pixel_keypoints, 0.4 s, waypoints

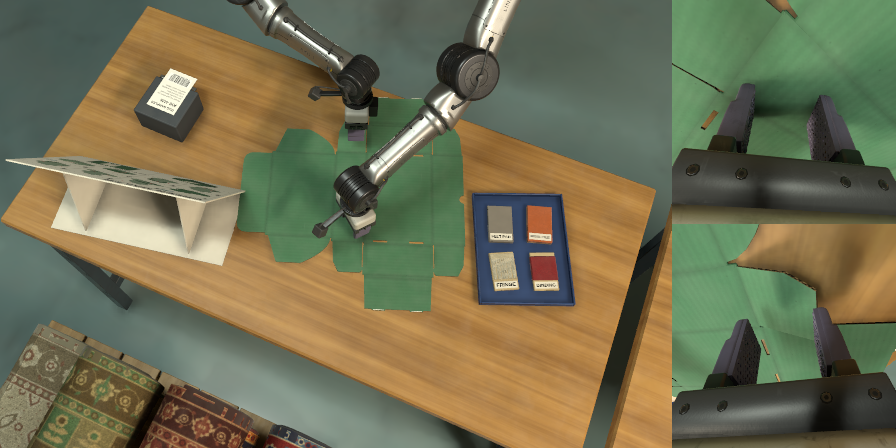R 49 -234 1614, 1 50 87, 5 -87 50, 50. L 45 -6 1560, 1 39 92, -46 -82 35, 50. Base. Camera 1449, -1 -39 -92

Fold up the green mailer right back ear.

R520290528519360520520334522 L520463503512477503526513503 B500500500
